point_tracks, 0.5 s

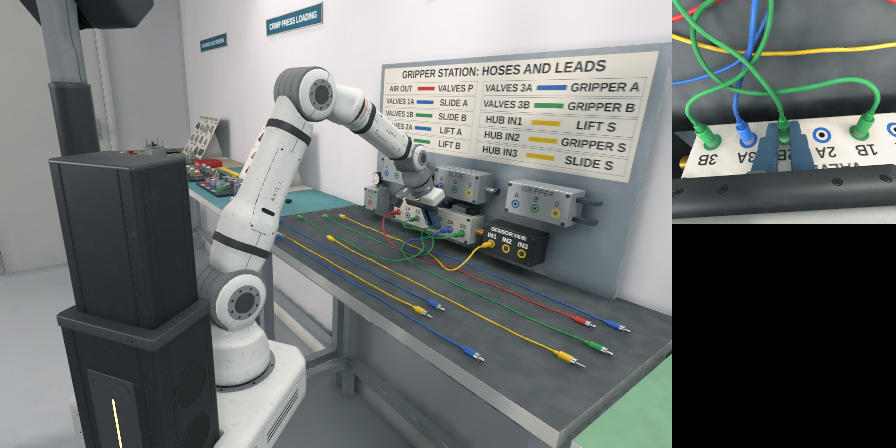R 279 -1 1164, 39 75 53, -58 -25 78, 11. Base. Camera 408, 2 -95 -30
0: (421.0, 189.2, 1.101)
1: (437.0, 224.0, 1.152)
2: (428.8, 221.4, 1.176)
base: (0.000, 0.000, 0.000)

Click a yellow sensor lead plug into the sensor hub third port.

0: (420.2, 187.2, 1.097)
1: (437.5, 222.8, 1.145)
2: (426.5, 219.3, 1.177)
